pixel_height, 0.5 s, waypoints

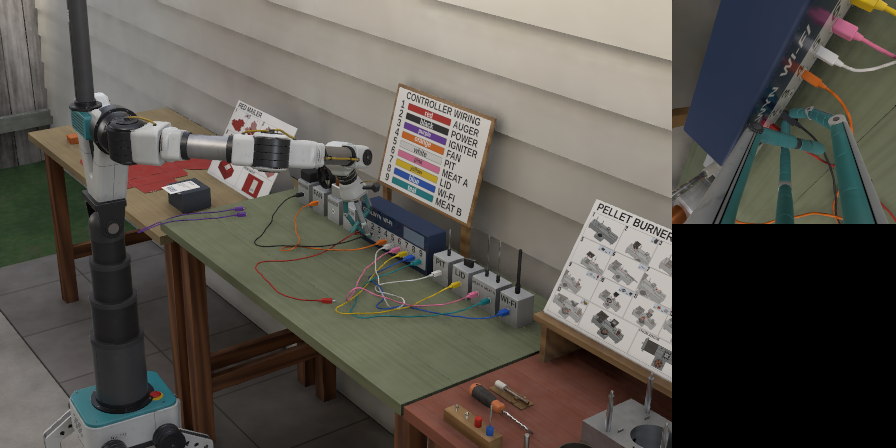R 95 1278 2899, 31 92 22, -76 38 -53, 42, tips 0 53 154, 9 10 202, -11 9 202. Base. Camera 1330, 0 40 92, 100 0 0

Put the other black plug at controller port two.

R368230053500500500509t500500500i506502499m493502499 B500500500
